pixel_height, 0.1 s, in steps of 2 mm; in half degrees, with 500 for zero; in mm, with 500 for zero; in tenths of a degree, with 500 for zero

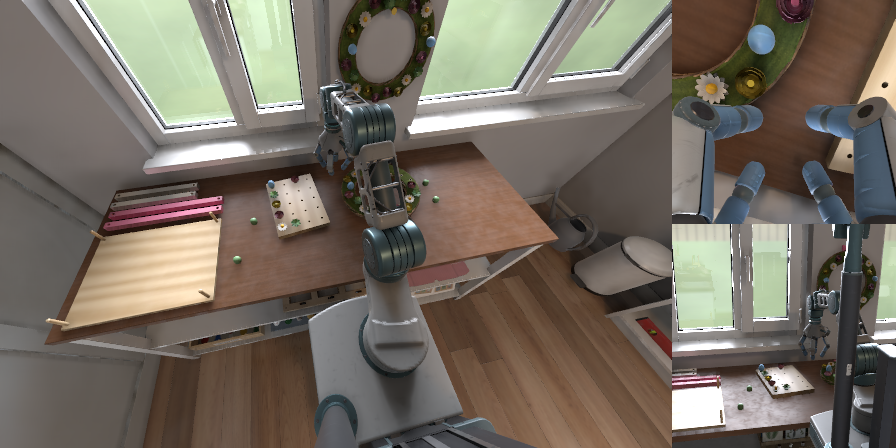R -10 610 714, 0 100 0, -98 0 19, 60, tips 0 -39 157, 40 0 158, 0 39 157, -40 0 157. Base. Camera 1490, 0 82 57, 100 0 0

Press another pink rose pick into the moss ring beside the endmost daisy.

R319165440500510500501t500500500i501500499m500501499r500500500 B500500500
